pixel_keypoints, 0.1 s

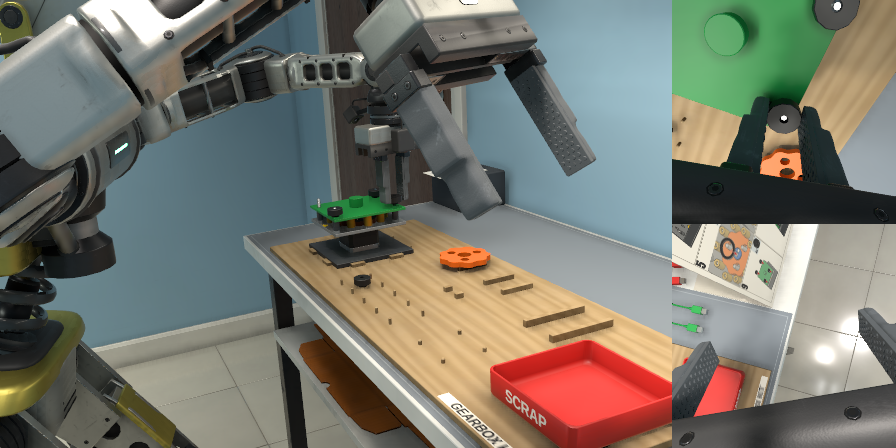R 115 -32 410, 47 87 -15, -68 25 -69, 110. L 98 -50 1152, 8 96 27, 86 -21 47, 24. Base. Camera 378, -8 -96 -27

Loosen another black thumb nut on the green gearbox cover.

R592175499737391500631456500 L552348500564452499549457501
